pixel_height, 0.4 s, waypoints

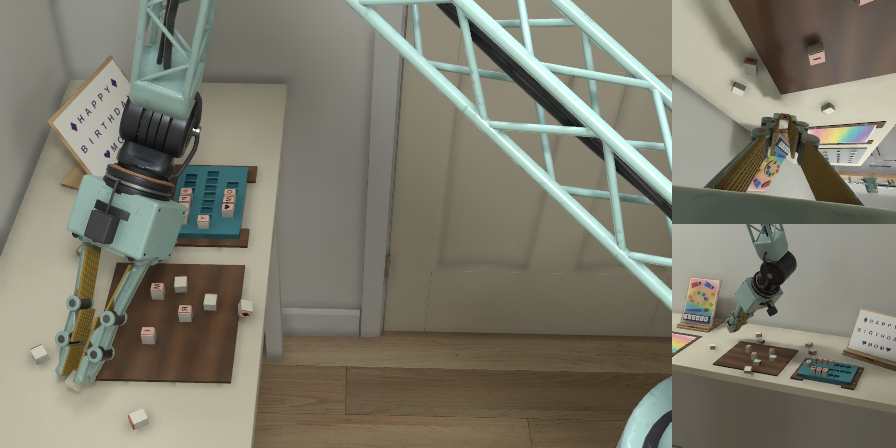R -328 968 726, -32 73 -61, 89 0 -46, 17. Base. Camera 1035, 1 70 71, 100 -1 0

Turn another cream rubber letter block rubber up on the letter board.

R097351066528538479492 B500500500
